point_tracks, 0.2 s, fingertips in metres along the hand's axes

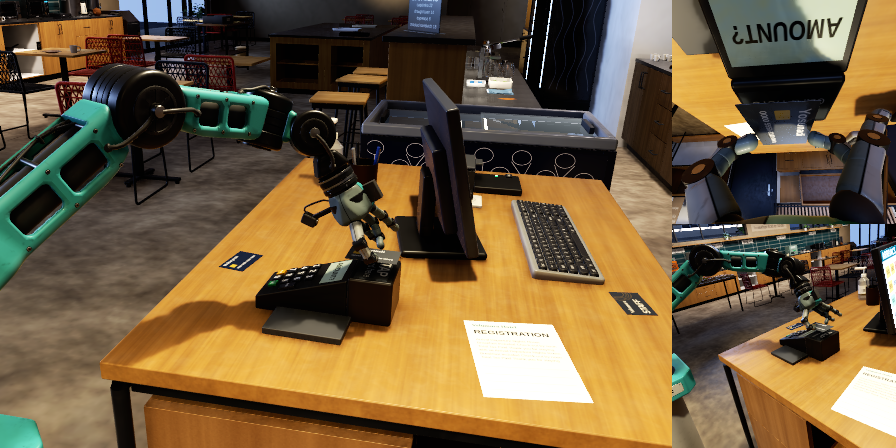R 71 50 1020, 49 86 17, 25 -32 91, 47, tips 0 -33 108, 19 84 111, 0 29 109, -19 87 107. Camera 517, 2 -93 -36
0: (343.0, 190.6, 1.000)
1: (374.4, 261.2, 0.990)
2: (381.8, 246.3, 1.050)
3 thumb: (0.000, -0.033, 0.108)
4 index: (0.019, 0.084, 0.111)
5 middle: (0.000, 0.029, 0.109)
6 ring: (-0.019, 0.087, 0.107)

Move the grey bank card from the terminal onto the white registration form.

0: (355.8, 180.9, 0.977)
1: (388.4, 251.4, 0.976)
2: (393.5, 239.8, 1.023)
3 thumb: (0.000, -0.022, 0.105)
4 index: (0.019, 0.087, 0.107)
5 middle: (0.000, 0.011, 0.103)
